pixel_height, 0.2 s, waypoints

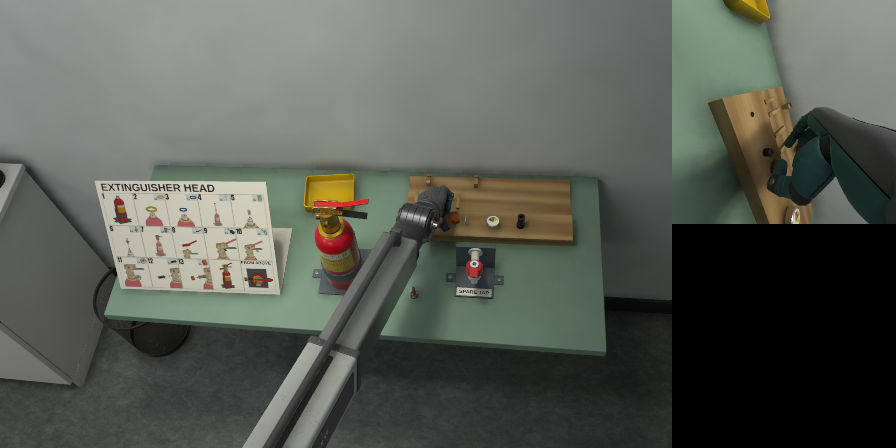R 35 1505 979, 48 87 8, -17 1 98, 7, tips 18 30 104, 18 66 106, 6 36 86, -9 31 78, -19 32 70. Base. Camera 1557, -13 83 54, 99 15 0

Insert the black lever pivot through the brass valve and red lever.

R444216051500500499500t500499500i500501499m500500500r500499499l500500500 B500500500
